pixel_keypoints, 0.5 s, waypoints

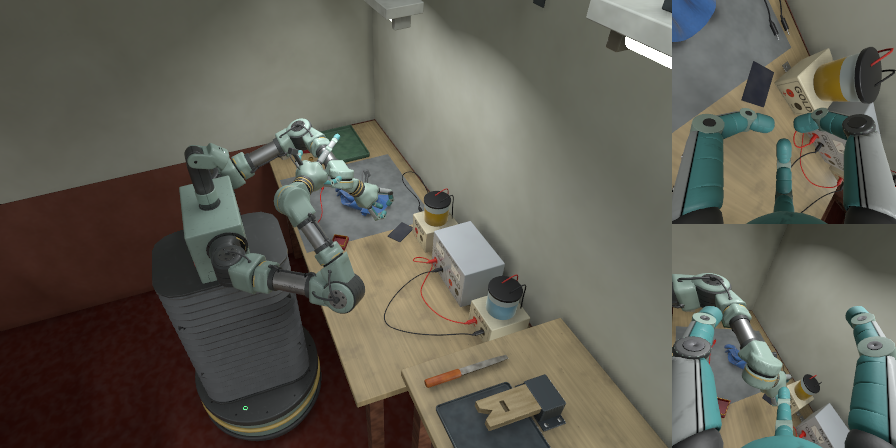R -34 -200 1424, 35 -59 73, 94 19 -30, 142, tips 0 -82 147, 71 41 147, -71 41 147. L 180 -56 1710, 68 40 61, 68 -66 -32, 25, tips 0 20 133, 18 -10 132, -18 -10 133. Base. Camera 1285, -8 -74 -67

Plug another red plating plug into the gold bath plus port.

R472431500 L527454500554467499543483501t500500500i500500500m500500500 B500582503
